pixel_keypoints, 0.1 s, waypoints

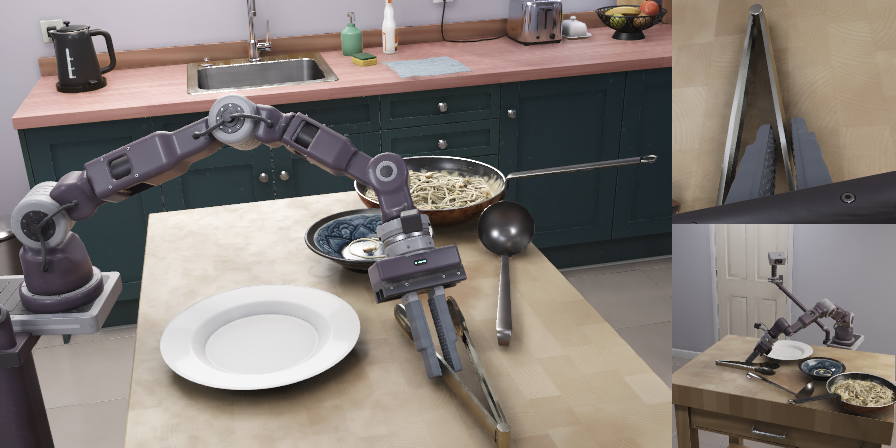R 133 177 1011, 25 94 -23, -94 18 -28, 16. Camera 594, -5 -91 -40

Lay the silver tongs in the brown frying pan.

R579572499612706497598711502
